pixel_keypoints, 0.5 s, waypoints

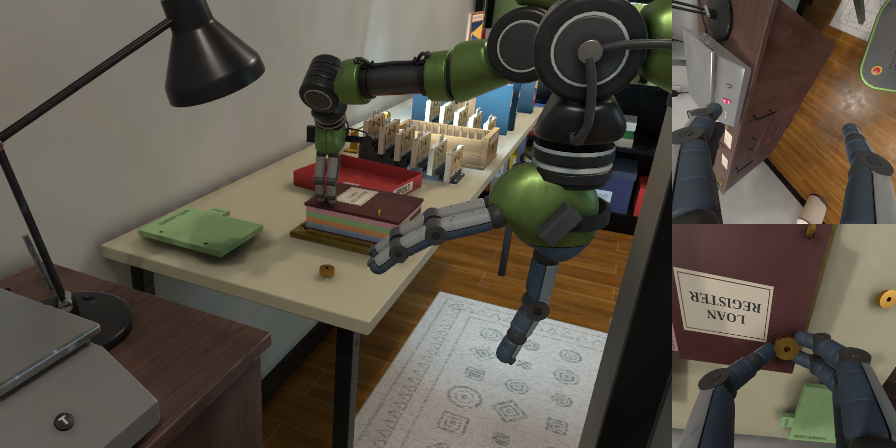R -13 -61 1155, -3 93 38, -18 37 -91, 17, tips 0 -16 144, 12 20 147, -12 16 145. L 100 69 515, -61 70 36, 79 59 18, 126, tips 0 75 145, 12 -74 147, -12 -74 147. Base. Camera 1286, 3 -92 -39

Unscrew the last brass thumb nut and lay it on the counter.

R493364499485448498498457501t500497500i500503500m500503500 L712470503671683500548542501 B500499500
